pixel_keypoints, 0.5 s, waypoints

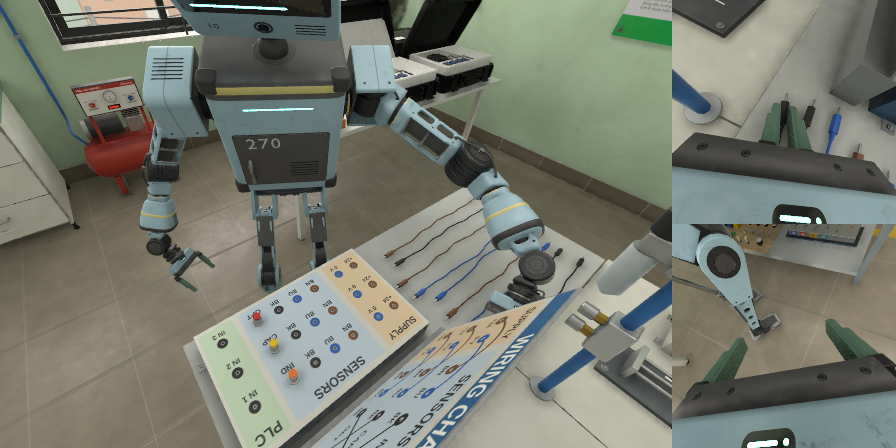R -542 215 1253, 64 67 38, -32 68 -66, 110. L 358 284 691, -46 89 -2, -81 -42 41, 11. Base. Camera 1512, 3 -73 -69

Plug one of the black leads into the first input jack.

R343550500 L656555497628623499637630499 B500500500
